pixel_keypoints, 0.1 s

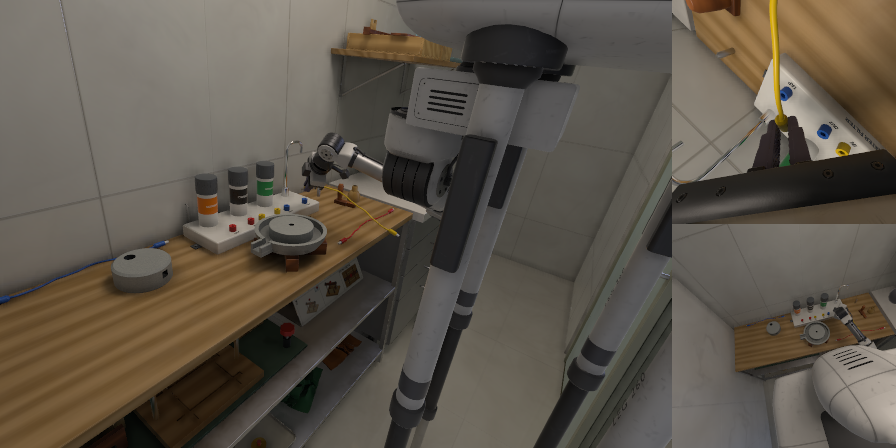R -97 -129 1195, -37 41 83, 6 90 -42, 11. Base. Camera 1325, 10 -90 -43

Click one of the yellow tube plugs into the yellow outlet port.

R470419467462444471464452476 B500500500
